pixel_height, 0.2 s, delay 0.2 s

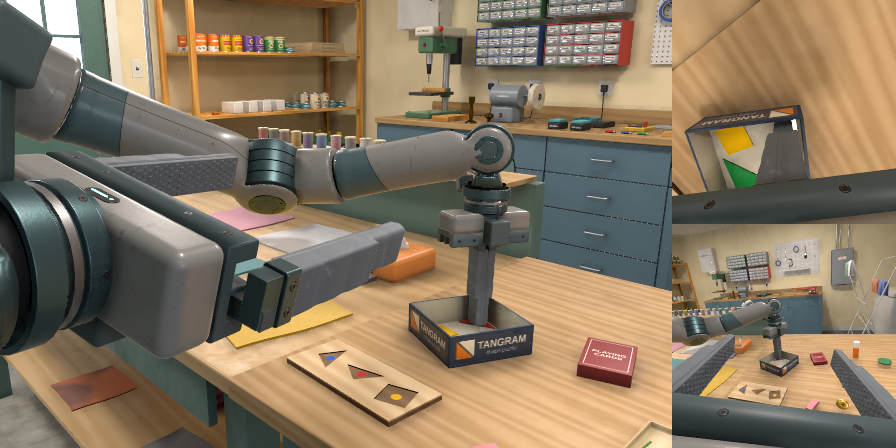R -27 87 386, 54 7 84, 81 24 -54, 128. L 216 371 860, -2 100 -3, 95 3 31, 0. Camera 390, 0 25 97, 100 1 0

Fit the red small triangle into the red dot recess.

R295205303500500500500 L471325014499500501501
